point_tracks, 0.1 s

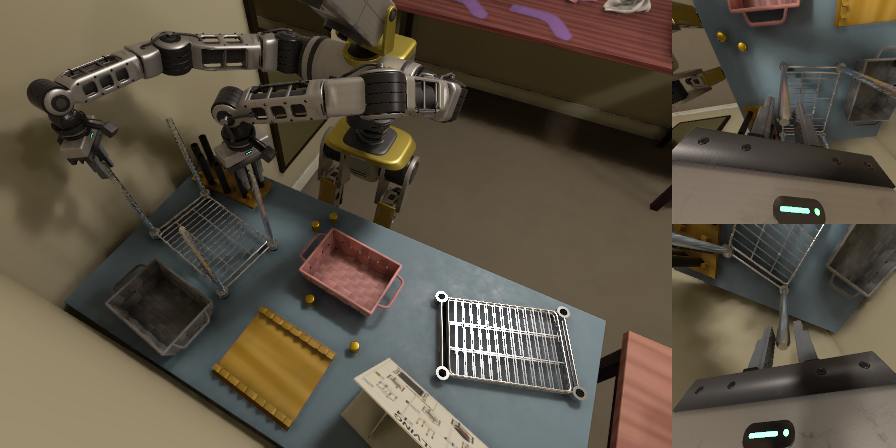R -570 -137 925, 2 56 83, 12 82 -56, 27. L -199 -106 894, 2 57 82, -78 52 -34, 27. Base. Camera 986, -2 -57 -82
0: (76.0, 130.5, 0.826)
1: (106.8, 160.7, 0.939)
2: (102.5, 174.8, 0.912)
10: (240.3, 140.7, 0.795)
11: (243.3, 183.3, 0.886)
12: (260.2, 173.7, 0.902)
base: (0.000, 0.000, 0.000)

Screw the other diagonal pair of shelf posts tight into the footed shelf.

0: (76.0, 130.3, 0.826)
1: (105.1, 163.0, 0.934)
2: (104.2, 172.2, 0.916)
10: (240.5, 140.8, 0.795)
11: (246.0, 182.9, 0.887)
12: (257.8, 174.2, 0.902)
